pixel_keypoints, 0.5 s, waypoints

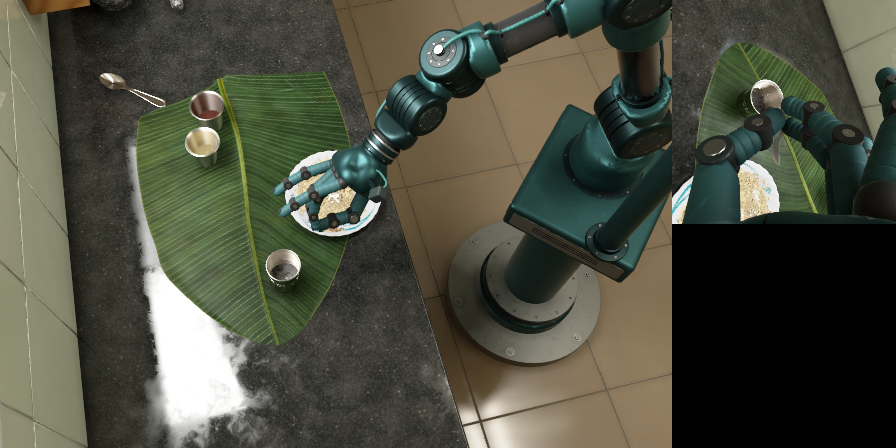R -26 -6 1224, -62 73 29, -76 -46 -46, 0, tips 0 -9 143, 35 77 146, 12 5 146, -12 5 146, -35 78 145. Camera 2195, 2 -43 -90

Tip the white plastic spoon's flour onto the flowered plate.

R528440492473510482466497485t500519490i500500500m500482491r500483491
